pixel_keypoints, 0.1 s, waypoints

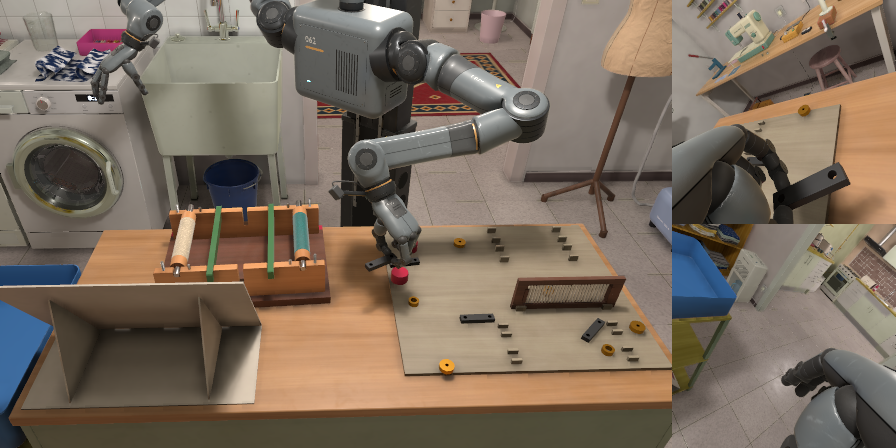R -596 -361 1508, -2 80 60, -89 27 -38, 96, tips 17 -13 122, 29 106 123, 6 107 125, -18 107 121. L 120 76 1133, 0 81 59, -68 -43 59, 4, tips 17 -31 107, 25 -58 109, 6 -45 63, -14 -42 56. Base. Camera 839, 1 -80 -60

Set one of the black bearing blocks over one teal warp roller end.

R277243501308301500265312500 L544476498537544496544550499t503490496i499510495m500500500r500501500
